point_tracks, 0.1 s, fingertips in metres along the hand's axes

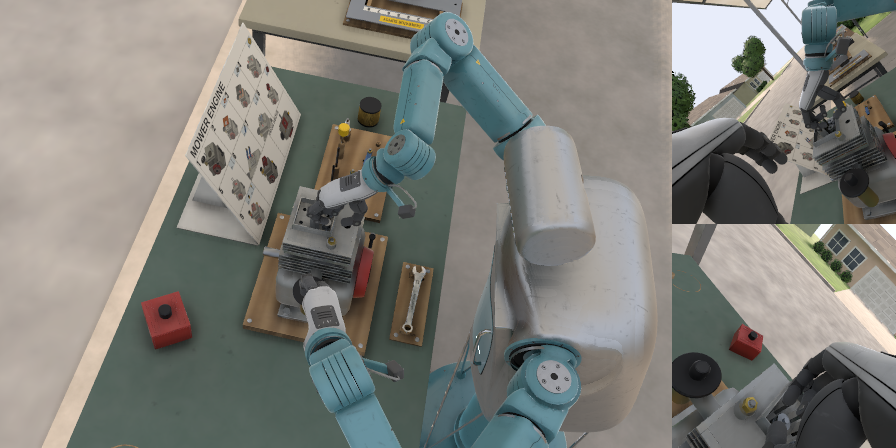R -3 0 1414, -13 58 80, -99 -7 -11, 10, tips 17 29 107, 18 65 108, 6 43 74. L -29 151 1176, -16 27 95, 19 95 -24, 82, tips 15 2 125, 21 -96 126, 4 -96 125. Base. Camera 2169, 9 -58 -81
0: (342.1, 183.5, 1.318)
1: (341.1, 223.7, 1.416)
2: (325.4, 222.5, 1.412)
3 thumb: (0.017, 0.029, 0.107)
4 index: (0.018, 0.065, 0.108)
5 middle: (0.006, 0.043, 0.074)
10: (328.4, 306.4, 1.062)
11: (322.6, 351.4, 1.164)
12: (310.7, 287.5, 1.189)
13 thumb: (0.015, 0.002, 0.125)
14 index: (0.021, -0.096, 0.126)
15 middle: (0.004, -0.096, 0.125)
base: (0.000, 0.000, 0.000)

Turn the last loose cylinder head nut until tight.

0: (344.7, 175.2, 1.329)
1: (343.2, 216.6, 1.425)
2: (328.3, 212.3, 1.427)
3 thumb: (0.017, 0.030, 0.107)
10: (328.3, 306.3, 1.063)
11: (322.5, 351.4, 1.164)
12: (310.6, 287.4, 1.189)
